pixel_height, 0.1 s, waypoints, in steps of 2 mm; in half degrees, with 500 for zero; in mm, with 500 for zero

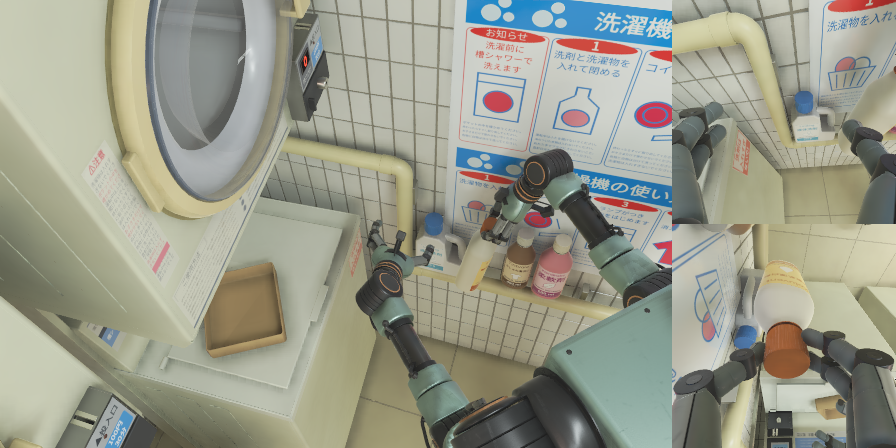R 217 1181 781, -37 92 8, -20 0 -98, 28, tips 0 -22 144, 12 23 146, -12 22 146. L 15 1157 746, 23 50 84, 90 21 -37, 109, tips 0 63 145, 12 -62 147, -12 -62 147. Camera 2141, -10 82 57, 99 12 0

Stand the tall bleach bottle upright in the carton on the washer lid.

R481218492501492504485t500521491i500482494m500484495 L401238492500500500499t500500500i500500499m500500499
